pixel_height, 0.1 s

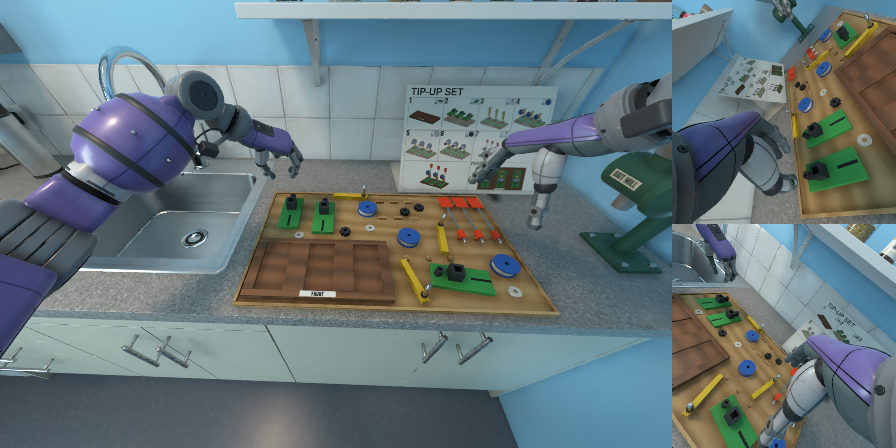R 264 215 285, 0 100 0, -27 0 96, 96, tips 15 -12 123, 21 106 124, 4 106 125, -13 107 122. L -132 288 478, -4 95 31, -96 5 -28, 32, tips 15 -24 124, 24 -71 125, 6 -71 125, -10 -40 66. Base. Head 2 44. Camera 423, 0 69 72, 100 0 0

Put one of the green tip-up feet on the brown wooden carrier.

R502196207t500500500i500500500m500500500r500500500 L287186088505524504505t500503500i500498500m500498500r500500501 B500500500
